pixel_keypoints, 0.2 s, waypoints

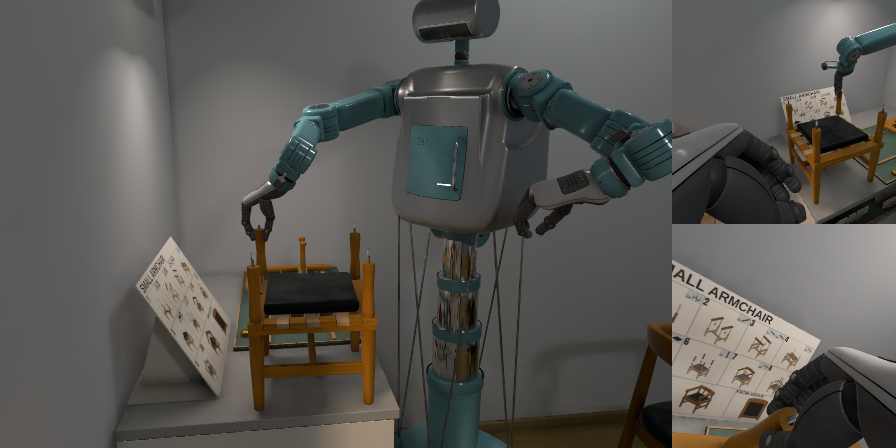R -185 26 1324, 1 97 24, -90 -9 42, 14, tips 16 31 124, 23 58 125, 6 61 125. L 334 6 927, -9 65 76, 100 4 8, 8, tips 15 -35 124, 24 -58 125, 6 -59 125. Base. Camera 1387, -1 -98 -22

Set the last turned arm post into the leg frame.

R421452503427525505420524500t500519494i499493498m499489496 L724429500705505500687504500t500500499i500500500m500500499 B500500500
